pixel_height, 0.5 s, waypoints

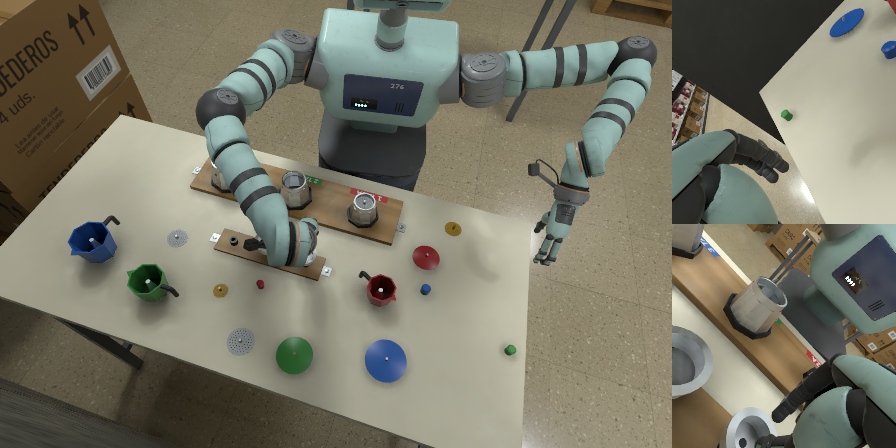R -34 749 432, 1 100 0, 34 -1 94, 8, tips 12 25 105, 13 53 106, 6 37 62. L 479 736 443, 0 100 -1, 23 0 97, 68, tips 13 1 105, 18 -79 105, 3 -79 105. Base. Camera 821, 4 83 55, 100 -4 0

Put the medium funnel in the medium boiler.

R305248067499499501494t500507500i501494500m500500499 L535244085500500500502t500502500i500498500m500498500 B500500500
